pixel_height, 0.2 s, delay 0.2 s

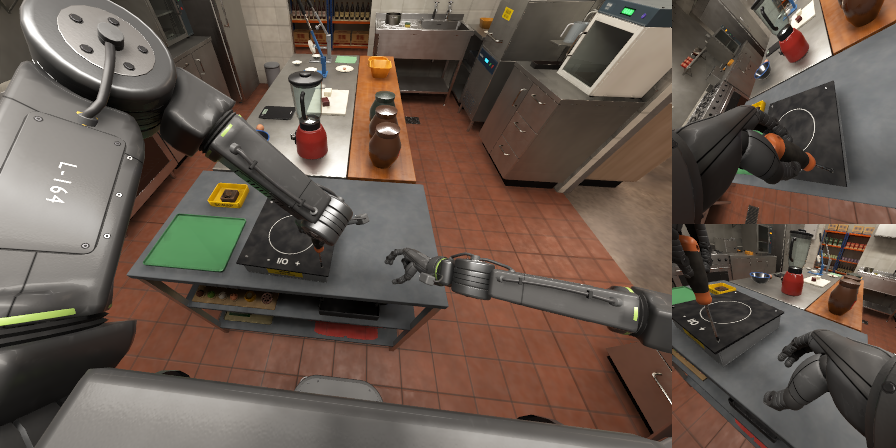R 152 549 275, -52 85 -5, -11 -1 99, 44, tips 13 11 105, 20 68 105, 6 68 105, -8 34 55, -18 33 50. L -47 469 333, 0 100 -1, 43 -1 -90, 25, tips 13 -19 104, 19 -56 105, 5 -57 105, -9 -36 47, -18 -35 43. Base. Head 6 52. Camera 722, 0 78 62, 100 0 0

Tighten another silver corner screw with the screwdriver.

R392270172500500500500t500500500i500500500r500500499l500500500 L317235253500602499485t502480495i499510497m499510497r500500500l500500500 B500500500
